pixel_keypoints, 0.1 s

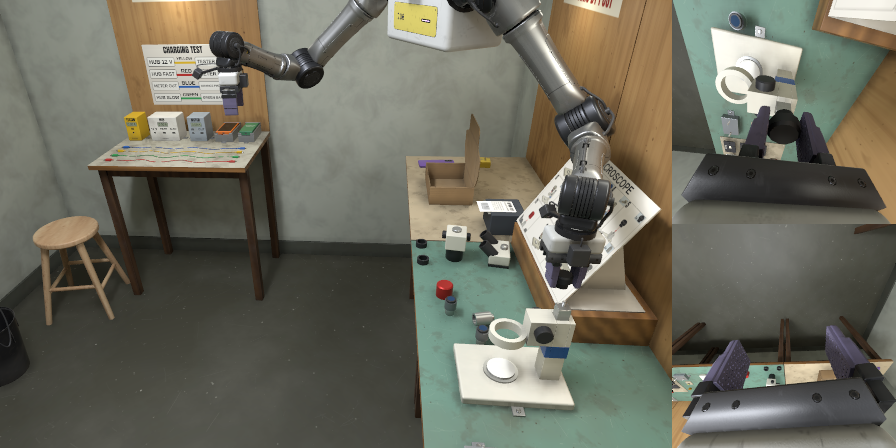R -303 -350 1432, 2 88 48, -3 -48 88, 94. L 441 104 932, 3 87 49, 100 2 -9, 34. Base. Camera 1587, -3 -87 -49

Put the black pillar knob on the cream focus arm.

R393261500 L745500471736583474725583471 B500500500
